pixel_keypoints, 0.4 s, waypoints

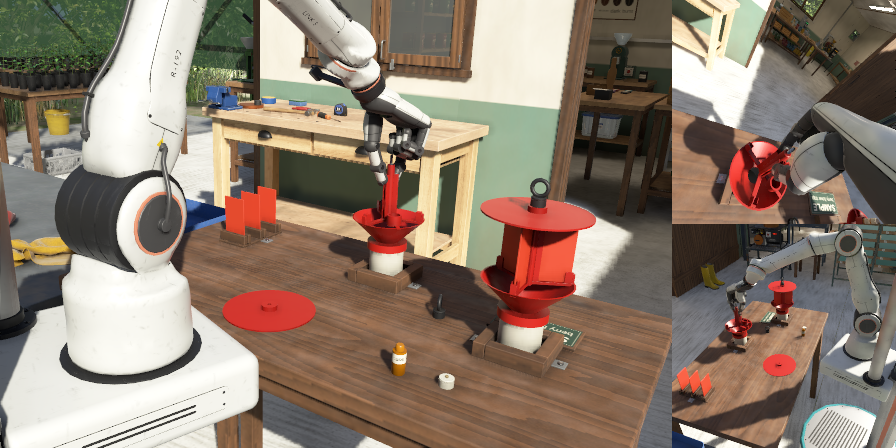R 111 -102 1296, 0 94 35, 79 -21 57, 7, tips 21 46 176, 25 84 178, 9 64 89, -14 61 79, -31 60 72. Base. Camera 1392, 4 -95 -31

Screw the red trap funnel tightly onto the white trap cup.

R554336504549424506559423496t506532488i503469487m500500500r500500500l501500500 B500500500
